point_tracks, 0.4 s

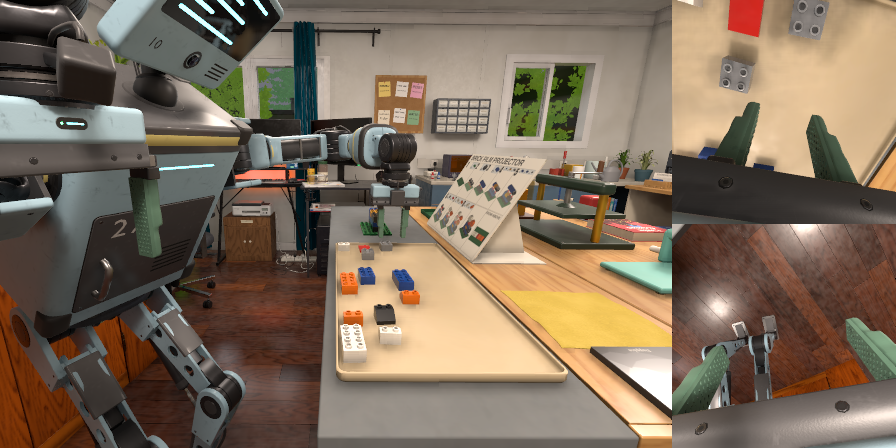R -204 32 258, -1 97 25, -41 22 -89, 110. L 141 21 824, -2 97 25, 100 1 4, 45. Base. Camera 1097, 1 -97 -24
0: (47.3, 103.0, 0.229)
1: (152.4, 241.2, 0.316)
2: (-38.5, 297.8, 0.200)
10: (393.8, 184.2, 0.793)
11: (403.5, 231.6, 0.825)
12: (377.9, 231.3, 0.822)
base: (0.000, 0.000, 0.000)

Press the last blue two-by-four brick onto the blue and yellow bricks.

0: (47.4, 103.4, 0.229)
1: (152.4, 241.3, 0.316)
2: (-38.2, 298.1, 0.201)
10: (401.7, 193.7, 0.700)
11: (412.7, 246.6, 0.731)
12: (383.9, 246.7, 0.728)
